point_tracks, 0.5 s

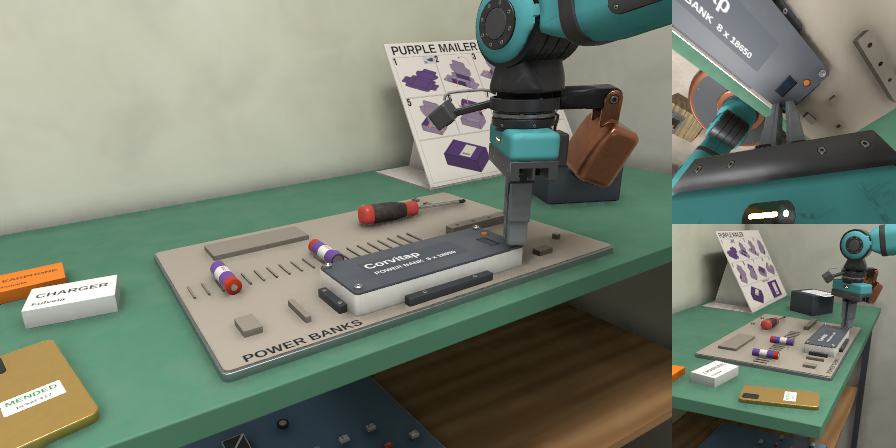R 205 9 590, 5 95 32, 9 -32 94, 7. Camera 1106, -5 -95 -32
0: (521.4, 125.1, 0.552)
1: (517.0, 234.8, 0.577)
2: (511.3, 226.9, 0.603)

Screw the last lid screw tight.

0: (520.9, 125.9, 0.552)
1: (509.8, 233.7, 0.584)
2: (518.8, 229.2, 0.597)
